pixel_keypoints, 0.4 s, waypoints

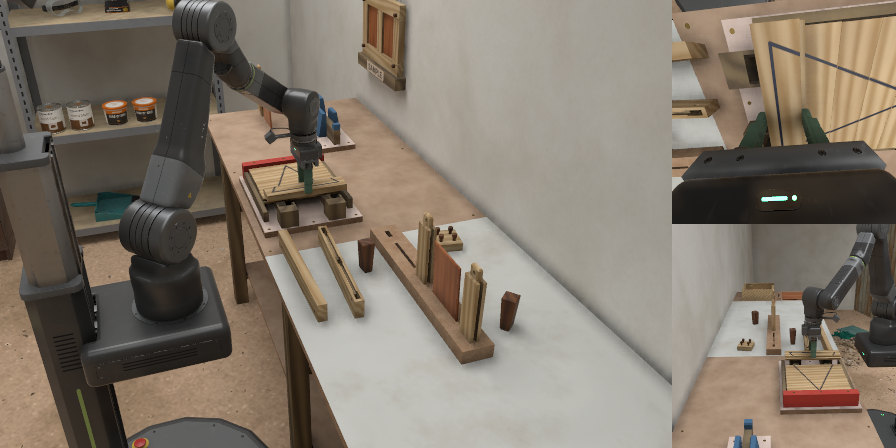R -82 -107 1732, 1 87 50, -31 -47 82, 49. Base. Camera 864, -1 -87 -50

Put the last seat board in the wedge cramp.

R467380501472449504466435499 B500500500
